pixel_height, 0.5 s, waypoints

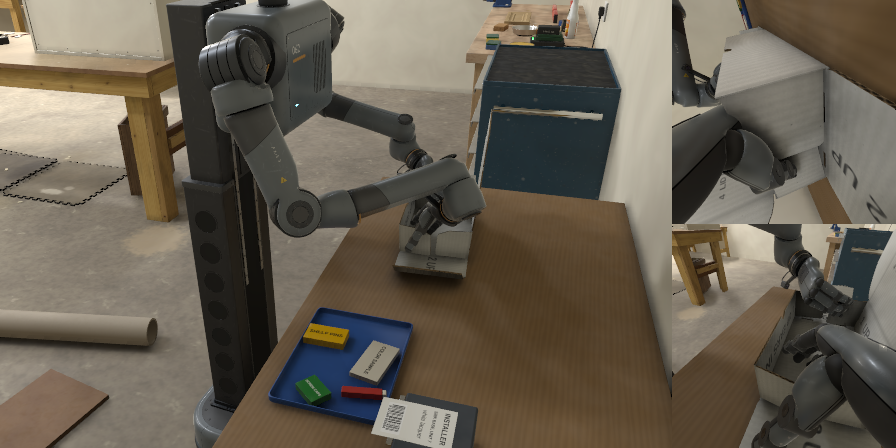R 175 687 1238, -51 84 16, 30 0 96, 96, tips 17 -12 122, 29 106 123, 6 107 125, -18 107 121. L 308 690 1447, 87 42 -27, 30 0 95, 0, tips 17 -38 123, 24 -51 125, 6 -51 124, -13 -49 121. Base. Camera 741, -1 47 88, 100 2 0

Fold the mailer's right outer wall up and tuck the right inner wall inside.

R413217100483497439459t500527502i498477501m500478500r502477500 L454198047499501498500t505469484i498523488m500503498r501508495 B500500500
